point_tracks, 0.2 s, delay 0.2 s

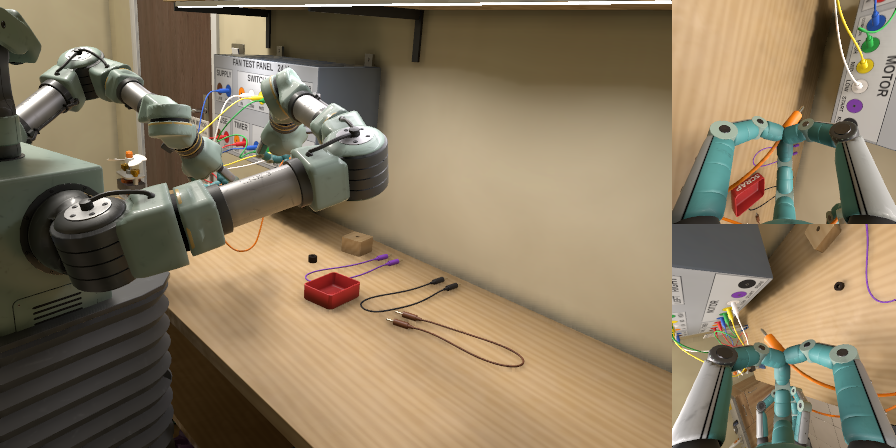R -114 -137 1263, -9 42 90, -38 82 -42, 1, tips 0 -7 130, 9 3 133, -9 3 133. L -255 -91 1299, 26 44 86, -5 -88 47, 1, tips 0 6 130, 8 -4 132, -9 -4 132. Base. Camera 533, 5 -95 -31
0: (283.6, 129.6, 1.154)
1: (284.9, 156.9, 1.267)
2: (280.9, 164.3, 1.258)
3: (0.000, -0.007, 0.130)
4: (0.009, 0.003, 0.133)
5: (-0.009, 0.003, 0.133)
10: (197.4, 154.0, 1.196)
11: (222.3, 179.0, 1.304)
12: (221.9, 186.9, 1.294)
13: (0.000, 0.006, 0.130)
14: (0.008, -0.004, 0.132)
15: (-0.009, -0.004, 0.132)
base: (0.000, 0.000, 0.000)

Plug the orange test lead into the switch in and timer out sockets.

0: (260.4, 113.6, 1.163)
1: (273.3, 139.8, 1.277)
2: (267.3, 146.0, 1.272)
3: (0.000, -0.001, 0.127)
4: (-0.006, -0.003, 0.122)
5: (0.005, -0.003, 0.121)
10: (179.4, 138.9, 1.222)
11: (219.5, 163.8, 1.312)
12: (218.0, 171.0, 1.303)
13: (0.000, 0.000, 0.126)
14: (-0.006, 0.003, 0.121)
15: (0.003, 0.002, 0.122)
